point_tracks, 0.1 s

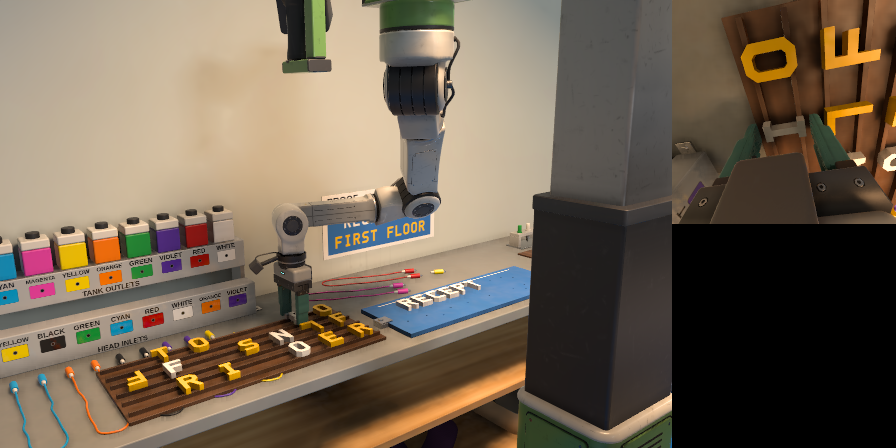R -100 214 1392, 2 97 23, 58 17 -80, 64. Base. Camera 1406, -2 -97 -23
0: (290.8, 264.7, 1.365)
1: (283.9, 308.1, 1.425)
2: (302.3, 318.4, 1.359)
base: (0.000, 0.000, 0.000)

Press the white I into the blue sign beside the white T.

0: (290.9, 264.5, 1.365)
1: (288.1, 310.2, 1.409)
2: (297.7, 315.6, 1.375)
